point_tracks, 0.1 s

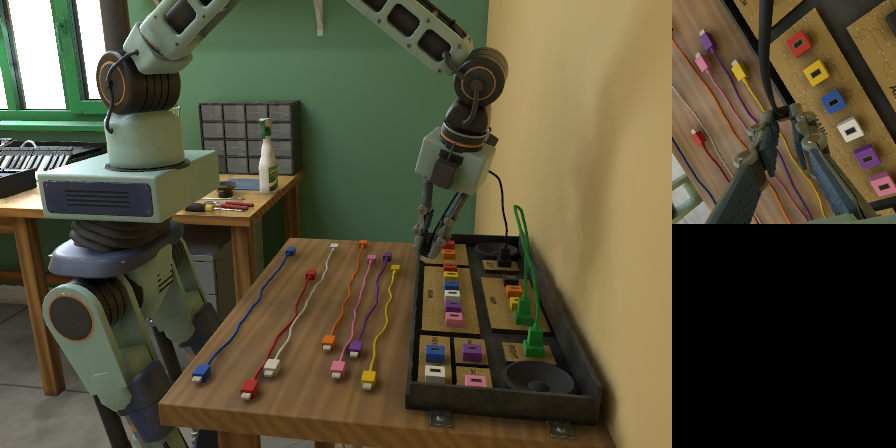R 151 29 899, -16 81 56, 85 40 -34, 15. Base. Camera 384, -1 -96 -29
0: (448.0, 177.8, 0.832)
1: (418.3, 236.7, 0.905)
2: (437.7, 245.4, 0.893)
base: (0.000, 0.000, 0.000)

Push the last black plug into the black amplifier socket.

0: (461.1, 178.5, 0.821)
1: (441.7, 236.6, 0.902)
2: (453.9, 239.7, 0.897)
